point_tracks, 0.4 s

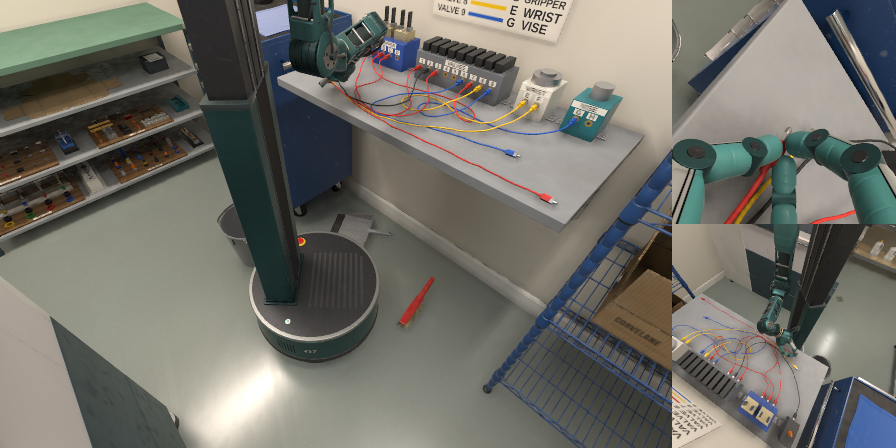R -27 -480 1110, -35 -7 93, 61 -77 17, 5, tips 0 -10 148, 9 5 152, -10 6 150. Base. Camera 1391, -3 -69 -72
0: (340.1, 62.2, 0.998)
1: (324.3, 78.5, 1.108)
2: (329.0, 73.1, 1.113)
3: (0.000, -0.010, 0.148)
4: (0.009, 0.005, 0.152)
5: (-0.010, 0.006, 0.150)
base: (0.000, 0.000, 0.000)

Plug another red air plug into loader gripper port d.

0: (346.2, 45.6, 0.991)
1: (339.1, 61.8, 1.111)
2: (347.0, 56.2, 1.109)
3: (0.000, 0.009, 0.135)
4: (0.010, 0.005, 0.153)
5: (0.019, -0.011, 0.124)
